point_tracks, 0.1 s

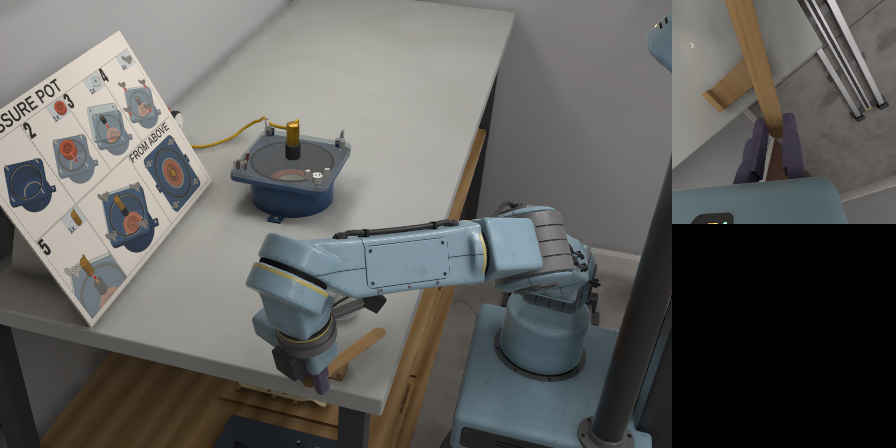R -22 191 969, 12 72 68, 73 40 -55, 17. Camera 732, 3 -84 -55
0: (302.5, 317.5, 0.887)
1: (306.5, 372.8, 0.980)
2: (328.2, 388.3, 0.959)

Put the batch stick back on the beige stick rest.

0: (280.3, 305.1, 0.904)
1: (296.3, 366.8, 0.988)
2: (304.5, 376.7, 0.974)
